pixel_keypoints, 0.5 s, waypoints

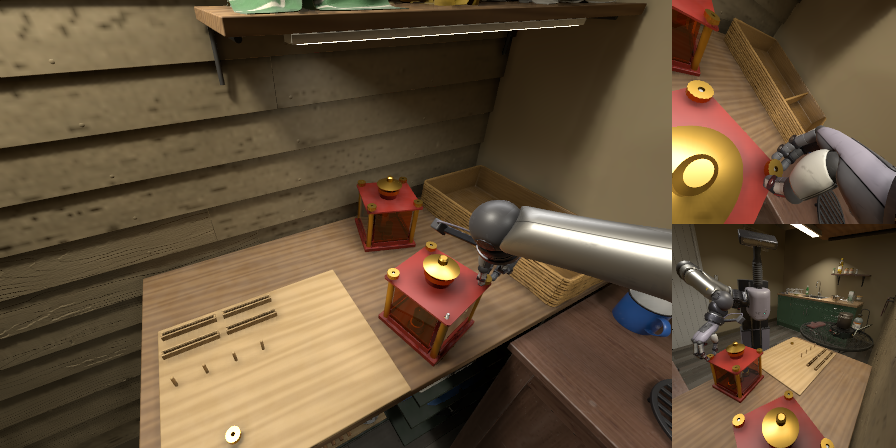R 289 101 581, -1 80 60, 78 -37 50, 16, tips 12 23 104, 20 52 106, 5 51 105, -9 36 47. Base. Camera 593, 0 -79 -61

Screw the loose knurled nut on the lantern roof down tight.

R669504498639580506657573493t500497500i500503500m500503500r500500500
